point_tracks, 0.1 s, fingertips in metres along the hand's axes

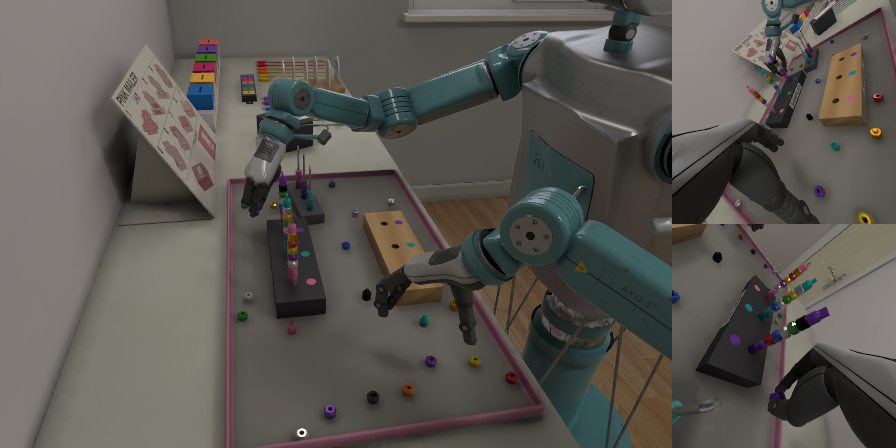R -155 -31 948, -28 77 57, -29 50 -82, 3, tips 16 33 124, 16 57 126, 6 44 67. L 123 129 659, -2 85 53, 87 29 -41, 96, tips 15 12 123, 21 -106 124, 4 -106 125. Base. Camera 547, 3 -84 -54
0: (267.1, 154.4, 0.880)
1: (257.3, 204.4, 0.957)
2: (252.3, 209.9, 0.939)
3 thumb: (0.016, 0.033, 0.124)
4 index: (0.016, 0.057, 0.126)
5 middle: (0.006, 0.044, 0.067)
10: (438.5, 245.8, 0.595)
11: (468.3, 335.2, 0.635)
12: (387.1, 303.7, 0.683)
13 thumb: (0.015, 0.012, 0.123)
14 index: (0.021, -0.106, 0.124)
15 middle: (0.004, -0.106, 0.125)
base: (0.000, 0.000, 0.000)

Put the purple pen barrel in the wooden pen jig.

0: (272.2, 159.6, 0.913)
1: (262.7, 207.6, 0.991)
2: (258.3, 212.3, 0.975)
3 thumb: (0.016, 0.038, 0.123)
4 index: (0.017, 0.052, 0.124)
